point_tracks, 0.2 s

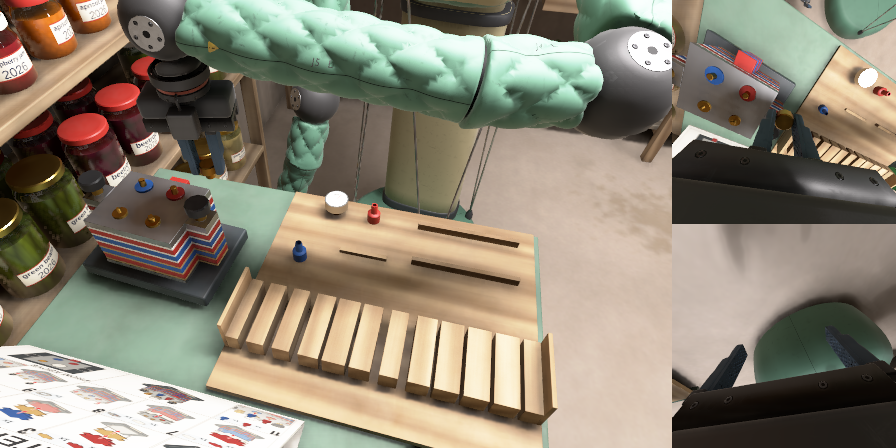R -100 126 1564, 46 43 78, -10 -85 53, 110. L -183 -85 634, 1 66 75, 100 -1 0, 23. Base. Camera 1441, -1 -67 -74
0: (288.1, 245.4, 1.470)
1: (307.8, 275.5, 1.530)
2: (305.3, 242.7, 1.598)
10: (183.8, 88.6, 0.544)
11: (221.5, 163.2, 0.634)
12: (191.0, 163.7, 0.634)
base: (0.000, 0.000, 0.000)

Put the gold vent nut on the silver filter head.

0: (288.2, 245.4, 1.470)
1: (307.8, 275.6, 1.530)
2: (305.3, 242.7, 1.598)
10: (124.3, 89.4, 0.527)
11: (168.0, 163.0, 0.621)
12: (142.7, 170.6, 0.611)
